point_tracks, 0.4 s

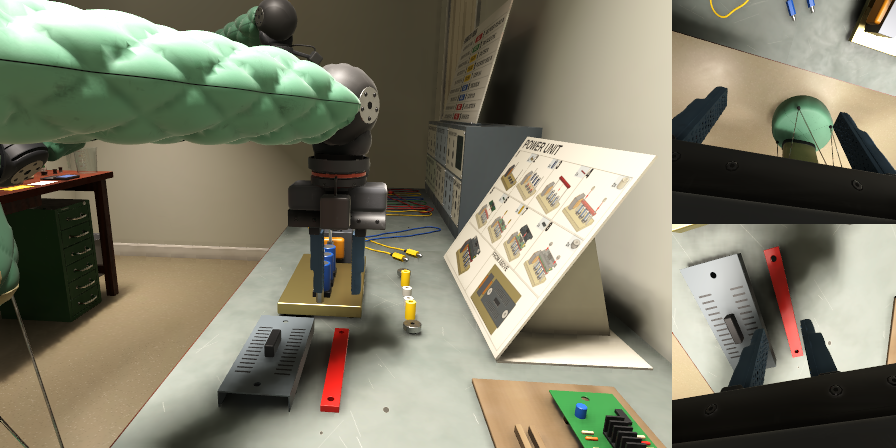R 2 71 544, -1 97 24, 100 3 -9, 34. L -129 -234 999, -1 97 25, -4 25 -97, 110. Camera 1107, 1 -97 -24
0: (337.6, 183.3, 0.514)
1: (314.4, 279.9, 0.546)
2: (358.8, 281.9, 0.541)
10: (276.4, 62.2, 0.969)
11: (272.5, 119.6, 0.936)
12: (282.0, 118.2, 1.062)

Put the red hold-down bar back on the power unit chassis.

0: (337.5, 213.7, 0.521)
1: (314.9, 307.4, 0.553)
2: (358.7, 309.5, 0.548)
10: (276.4, 62.3, 0.969)
11: (272.5, 119.7, 0.936)
12: (282.1, 118.3, 1.062)
